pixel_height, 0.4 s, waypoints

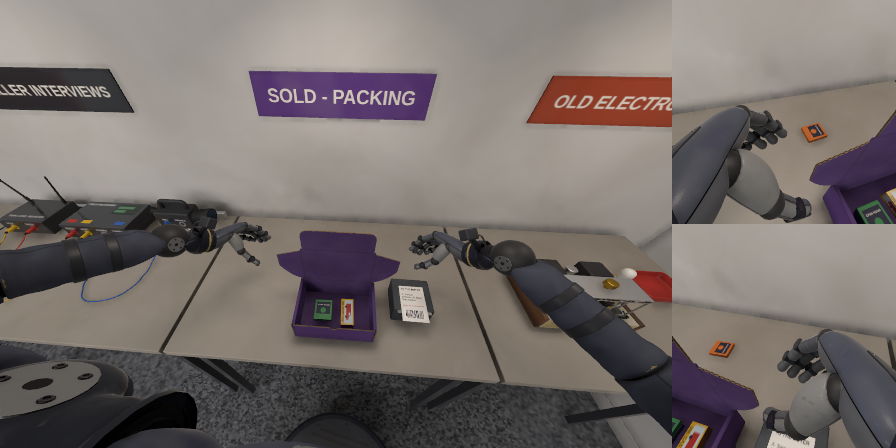R 226 504 389, -62 78 5, 7 0 100, 44, tips 15 17 124, 21 77 125, 4 77 125, -13 77 122, -28 79 109. L -219 505 420, 63 77 -4, -8 0 -100, 76, tips 15 -1 125, 21 -92 125, 4 -92 125, -13 -93 122, -28 -94 108. Base. Camera 728, 0 69 72, 100 0 0

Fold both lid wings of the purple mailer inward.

R396259208500500501485t500506500i500491500m500491500r500491500l500491500 L279252209499500501485t500493500i500509500m500509500r500509500l500510502 B500500500
